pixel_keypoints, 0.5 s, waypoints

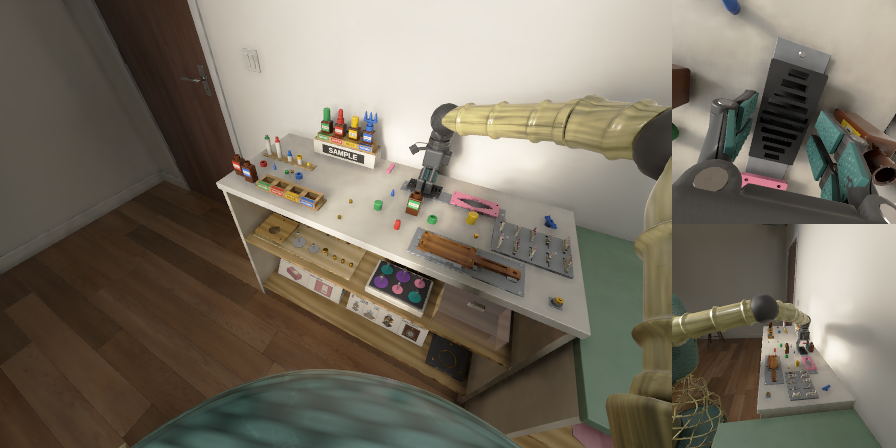R 325 -149 921, 0 69 72, 49 -63 60, 67. Base. Head 10 45. Camera 591, 0 -70 -71

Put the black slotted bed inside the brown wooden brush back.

R598395504585447509591431498 B500500500
